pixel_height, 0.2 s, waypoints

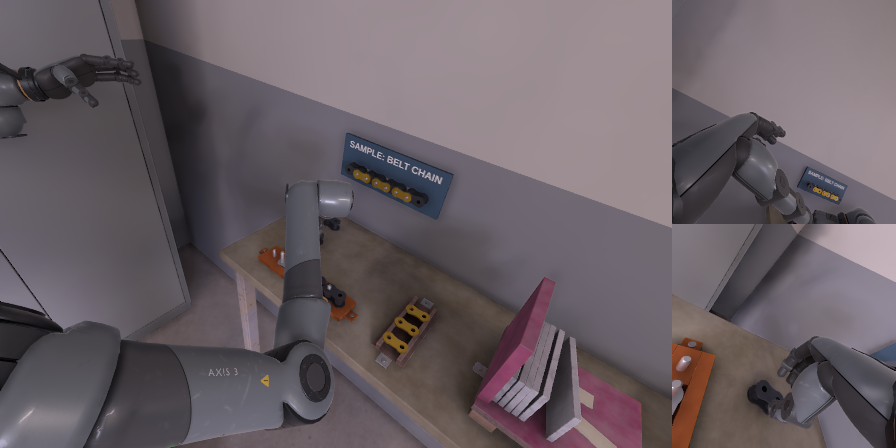R -7 510 661, 8 98 19, -37 -15 92, 35, tips 17 21 123, 26 73 125, 6 72 124, -13 40 66. L -457 204 701, 96 19 -22, -28 39 -88, 96, tips 17 13 122, 29 -106 123, 6 -107 125, -18 -107 121. Base. Camera 568, 6 60 80, 99 -10 0

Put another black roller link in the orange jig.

R313227055500499500499t500500500i500499500r500500500 L110083365500500500500 B500500500
